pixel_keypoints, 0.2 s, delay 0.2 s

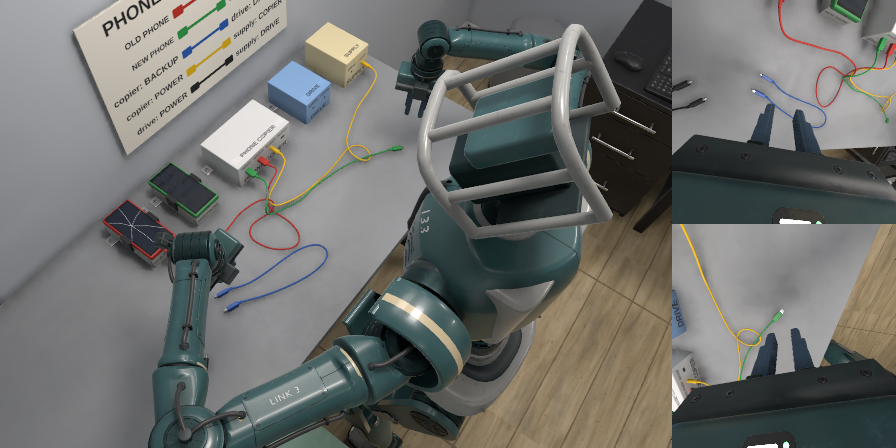R 186 -270 1319, -7 52 85, 97 24 -7, 21. L -214 88 1062, 1 22 98, 58 -80 17, 27. Base. Camera 1122, 5 -52 -85

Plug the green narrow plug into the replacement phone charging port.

R587273500569326500585332500 L373552500395552500380582500 B500541500
